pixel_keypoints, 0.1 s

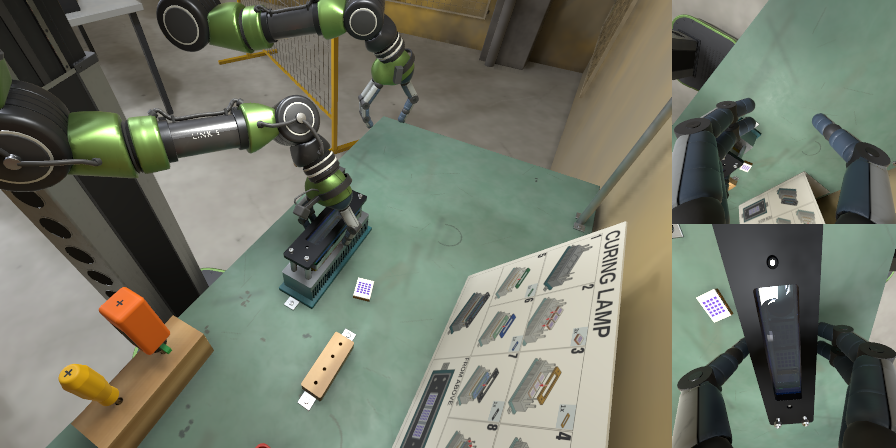R -16 13 701, -2 66 75, -84 -41 34, 67, tips 0 -43 146, 12 41 146, -12 41 147. L 116 -248 807, -3 67 74, 98 -11 14, 63, tips 0 41 145, 12 -39 146, -12 -39 146. Base. Camera 622, 1 -67 -74

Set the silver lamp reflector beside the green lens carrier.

R492442500504518506478498495t500512500i500488500m500488500 L556263500566339501530342500t500500500i500500500m500500500 B500500500
